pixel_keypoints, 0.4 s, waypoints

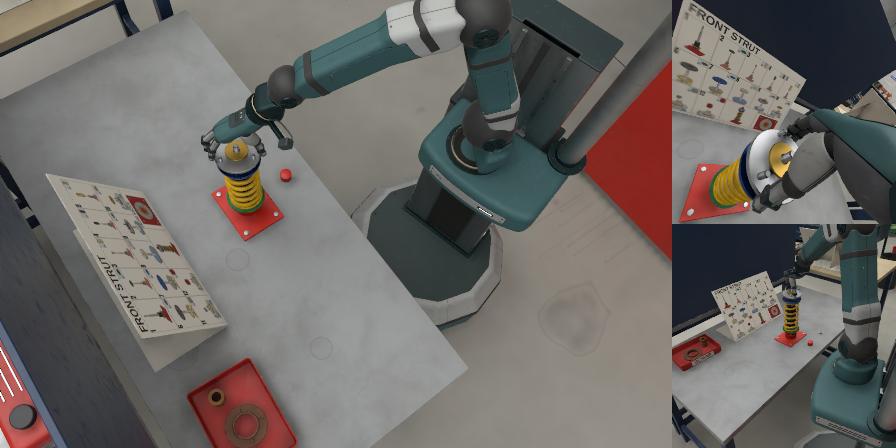R -212 -152 1237, -6 39 92, -100 4 -8, 91, tips 15 -7 124, 22 100 125, 4 100 126. Base. Camera 1372, 6 -39 -92

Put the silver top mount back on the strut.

R394347502429391502373394502t500498500i500502500m500502500 B500500500
